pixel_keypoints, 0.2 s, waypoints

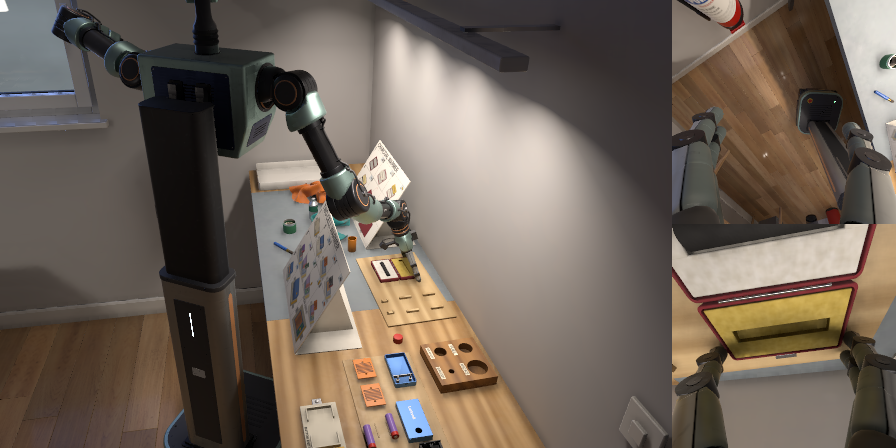R 264 142 1886, 32 79 52, -14 -51 85, 126, tips 0 -73 146, 12 72 147, -12 72 146. L -578 -325 1987, -1 87 48, 93 18 -31, 126, tips 0 75 145, 12 -74 147, -12 -74 147. Base. Camera 1061, 1 -87 -49

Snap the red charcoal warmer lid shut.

R566520500580577502570543498t500507500i500495500m500493500 L337317500 B500500500
